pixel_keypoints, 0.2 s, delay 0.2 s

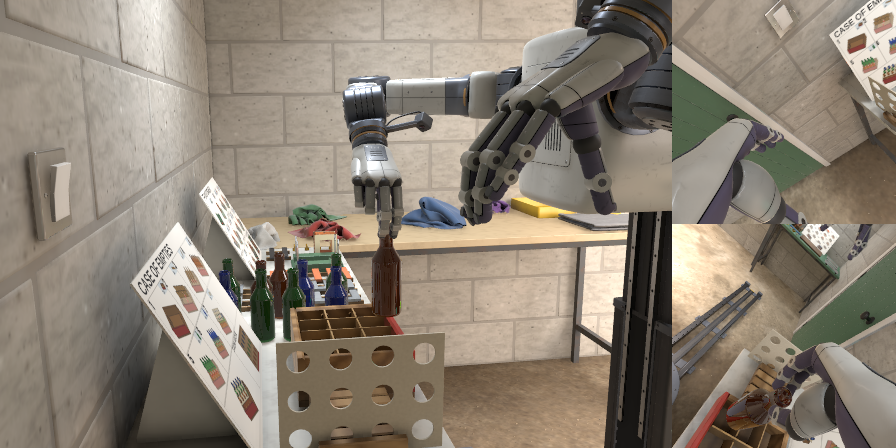R 81 7 954, 2 98 18, 13 17 -98, 15, tips 15 32 124, 24 63 125, 5 62 125, -10 43 55, -22 42 50. L 172 -17 495, 2 98 19, 99 -4 12, 96, tips 15 12 123, 21 -106 124, 4 -106 125, -13 -107 122, -28 -104 102. Base. Camera 467, -2 -98 -19

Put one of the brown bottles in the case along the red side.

R548407503547516494550519509t503525490i497486495m500488494r500500500l501499501 L708248503765463502635470502 B500500500
